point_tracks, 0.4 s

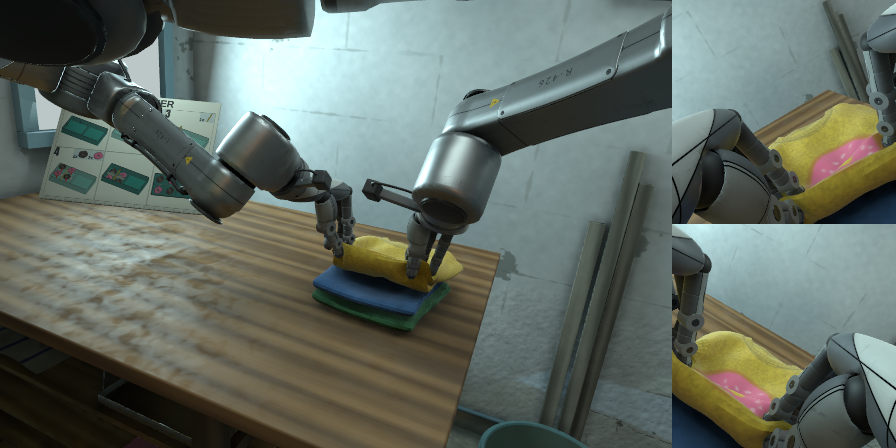R 120 60 680, -15 80 58, 36 -50 79, 1, tips 16 36 134, 26 52 135, 7 55 136, -11 52 132. L 9 34 729, 21 88 43, -50 47 -73, 0, tips 17 -40 135, 27 -55 136, 5 -58 136, -11 -52 132. Camera 344, 8 -95 -30
0: (435.8, 196.4, 0.610)
1: (412.4, 266.7, 0.671)
2: (415.6, 258.6, 0.688)
3: (0.016, 0.036, 0.134)
4: (0.026, 0.052, 0.135)
5: (0.007, 0.055, 0.136)
6: (-0.011, 0.052, 0.132)
10: (324.6, 175.9, 0.677)
11: (337.4, 247.3, 0.721)
12: (343.4, 241.0, 0.736)
13: (0.017, -0.040, 0.135)
14: (0.027, -0.055, 0.136)
15: (0.005, -0.058, 0.136)
16: (-0.011, -0.052, 0.132)

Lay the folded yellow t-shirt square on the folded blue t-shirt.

0: (434.3, 199.3, 0.607)
1: (411.0, 269.4, 0.669)
2: (413.9, 261.7, 0.685)
3: (0.021, 0.075, 0.116)
4: (0.019, 0.032, 0.125)
5: (0.005, 0.044, 0.129)
6: (-0.011, 0.052, 0.131)
10: (322.9, 178.4, 0.674)
11: (335.9, 249.9, 0.719)
12: (342.0, 243.5, 0.733)
13: (0.022, -0.078, 0.116)
14: (0.019, -0.032, 0.124)
15: (0.006, -0.046, 0.129)
